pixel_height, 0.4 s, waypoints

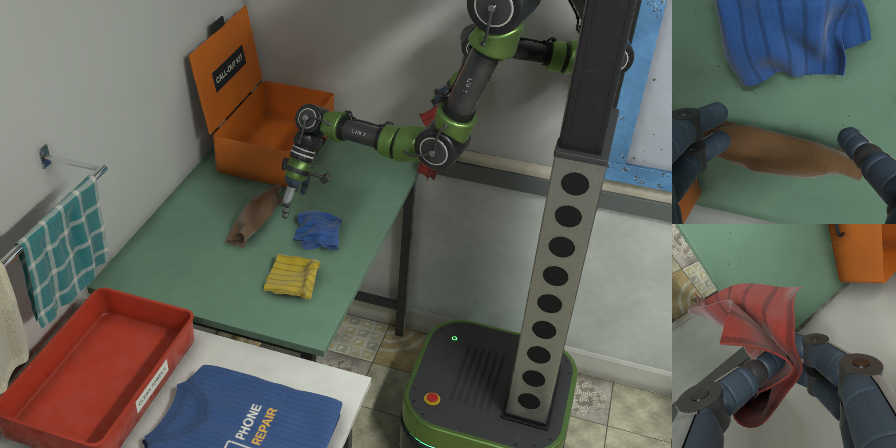R 298 1172 2082, -47 78 41, -59 -63 51, 0, tips 0 -7 146, 12 5 147, -12 6 147. L -101 1297 1809, -15 97 20, -34 14 -93, 79, tips 0 49 145, 12 -48 146, -12 -47 147. Base. Camera 1401, 1 60 80, 100 -1 0

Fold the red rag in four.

R440113204498510497500t500524487i500481490m500482490 L292199103500500500501t500500500i500500500m500500500 B500500500
